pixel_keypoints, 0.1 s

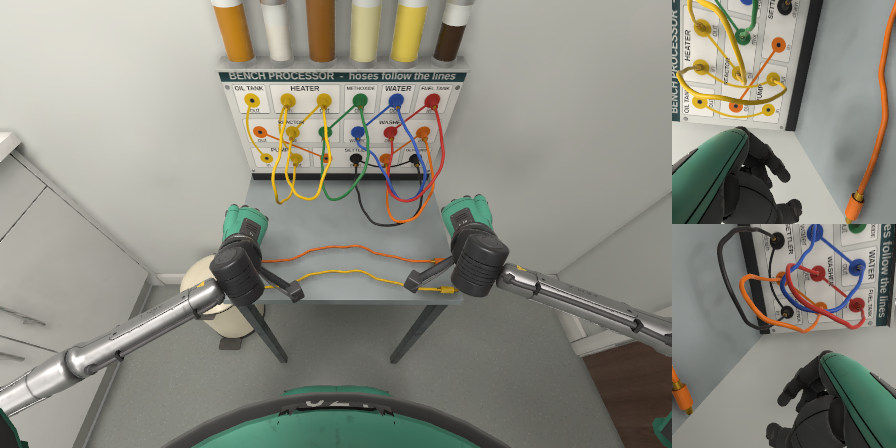R 267 11 563, 63 21 75, -26 -85 45, 10, tips 15 29 124, 15 65 125, 7 44 74, -10 40 66, -21 39 60. L -200 25 589, -57 18 80, -32 85 -41, 10, tips 15 -29 125, 15 -65 125, 6 -44 75, -10 -40 66, -22 -39 60. Base. Head 0 50. Camera 577, 0 -59 -80

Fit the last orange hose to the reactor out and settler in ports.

R601504565628540537622517543t500499500i499500500m500500500r500500500l500500500 L432510528402543501408519509t500501500i500500500m500500500r500500500l500500500
